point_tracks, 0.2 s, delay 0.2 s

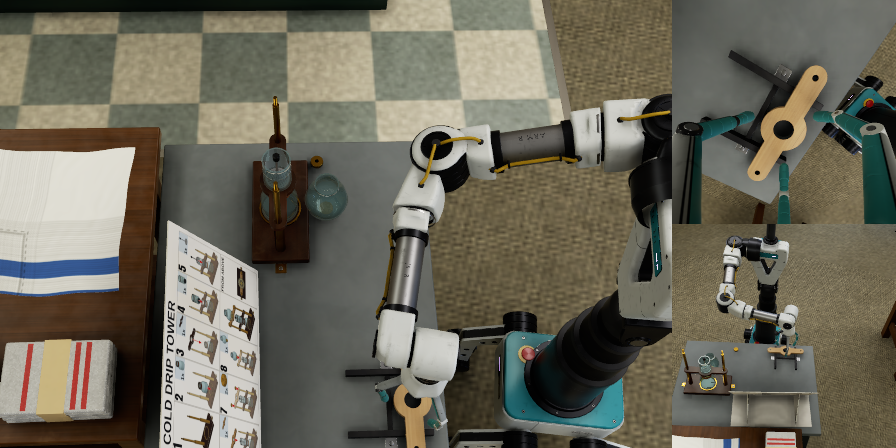R 154 340 1582, -3 44 90, 100 -2 4, 99, tips 0 -56 200, 48 28 200, -49 28 199. Camera 1614, 3 -44 -90
0: (421.2, 380.1, 1.474)
1: (383.3, 396.8, 1.580)
2: (443.6, 395.1, 1.585)
3: (0.000, -0.056, 0.200)
4: (0.048, 0.028, 0.200)
5: (-0.049, 0.028, 0.199)

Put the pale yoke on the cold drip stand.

0: (419.8, 383.0, 1.495)
1: (382.6, 399.7, 1.600)
2: (442.4, 397.9, 1.605)
